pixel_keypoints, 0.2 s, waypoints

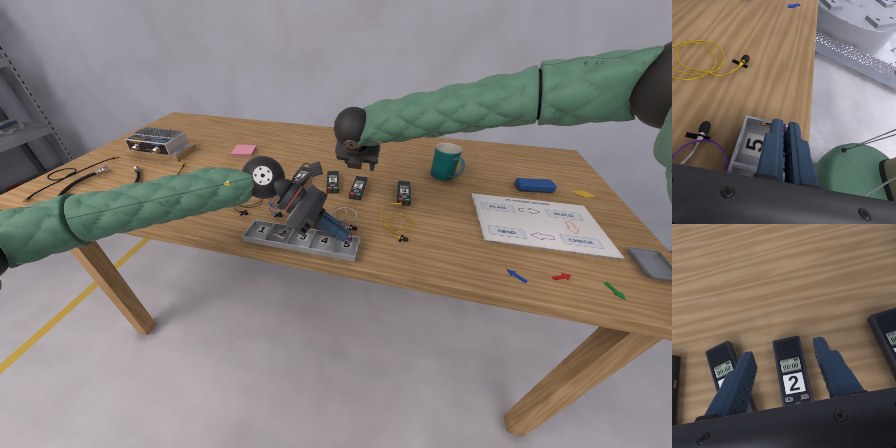R 73 -174 839, 17 20 97, 97 17 -20, 57. L 15 22 635, 80 57 20, -22 59 -78, 4. Camera 478, 0 -77 -64

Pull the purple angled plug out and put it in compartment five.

R520383501 L462466500505517504507509496
